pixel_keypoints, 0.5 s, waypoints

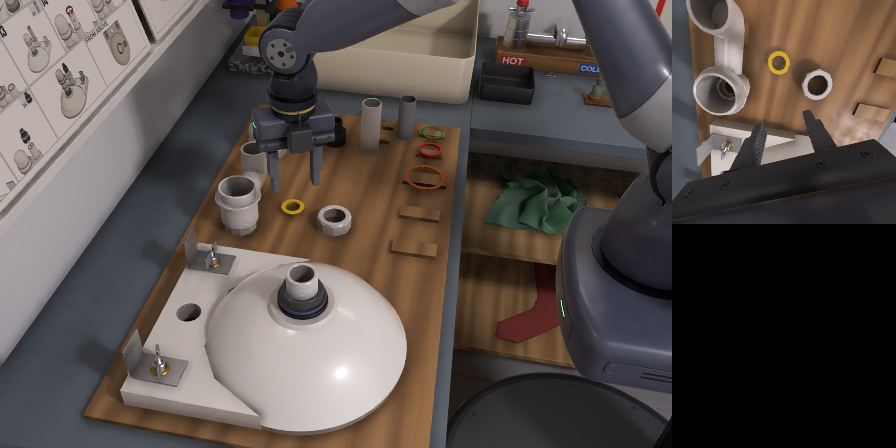R -62 -68 1010, -2 76 65, 95 -18 24, 51. Base. Camera 1494, 2 -76 -65

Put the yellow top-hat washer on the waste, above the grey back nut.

R455346593440451579475427593 B500500500
